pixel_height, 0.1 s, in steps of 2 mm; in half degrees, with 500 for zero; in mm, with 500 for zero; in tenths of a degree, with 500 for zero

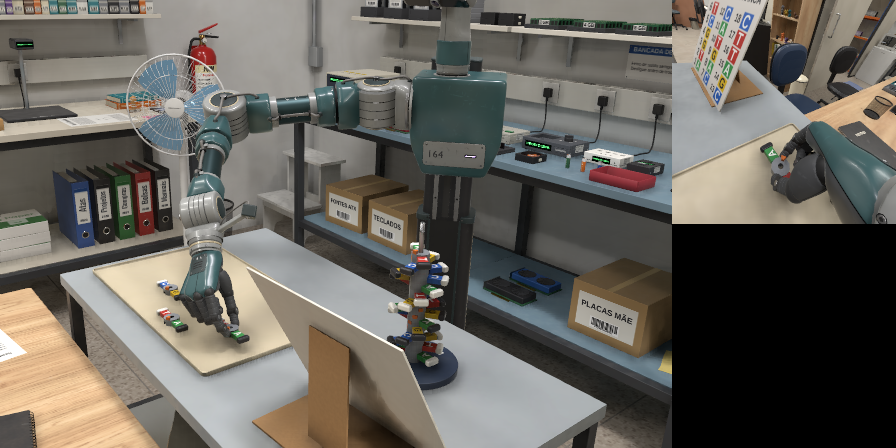R -180 573 1075, 40 91 -12, -27 -1 -96, 12, tips 15 28 124, 16 67 125, 7 44 69, -9 40 62, -21 40 55. Base. Camera 1457, 1 33 94, 100 -2 0

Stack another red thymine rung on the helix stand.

R236299469500500500488t501511497i501489497m500500497r500500497l500500498 B500500500
